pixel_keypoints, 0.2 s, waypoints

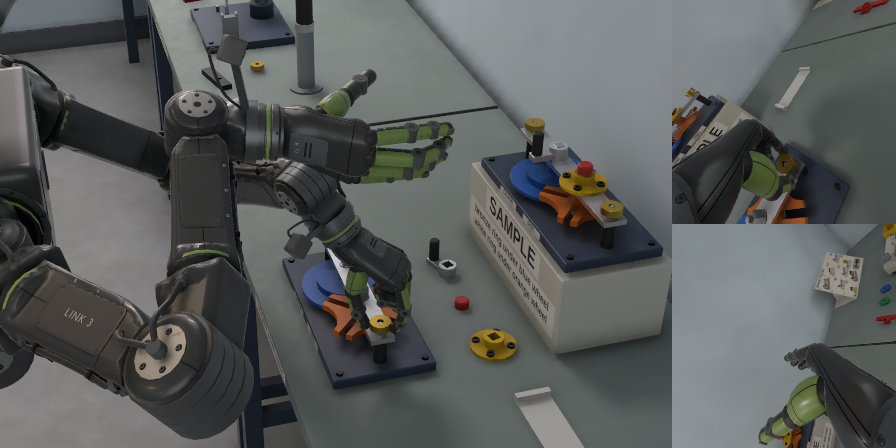R 72 -126 1195, 75 -40 53, 65 57 -50, 96, tips 15 -12 123, 21 106 124, 4 106 125, -13 107 122, -28 104 102. L 60 135 1527, 1 84 54, -97 -13 22, 14, tips 15 -27 124, 15 -68 125, 6 -44 70, -10 -42 62, -22 -41 56. Base. Camera 1027, -1 -84 -54

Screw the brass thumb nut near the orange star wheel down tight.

R482383500530282500604366500 L543537500535644499550648501t498486497i502514497m500500500r500500499l500500500 B500500500
